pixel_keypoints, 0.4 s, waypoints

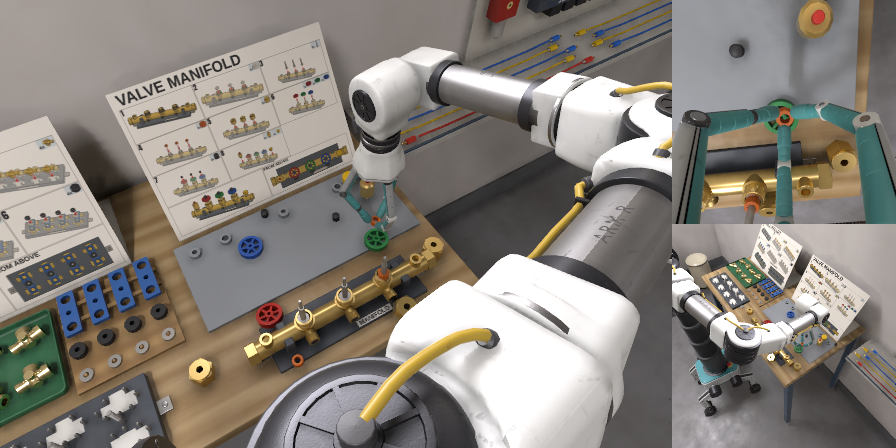R 75 -10 879, 3 58 81, 99 8 -10, 13, tips 0 -12 199, 12 7 199, -11 7 199. Base. Camera 769, -3 -59 -81

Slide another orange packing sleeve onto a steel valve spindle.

R490483324487550344500550345t500510497i487492495m513492494 B500500500
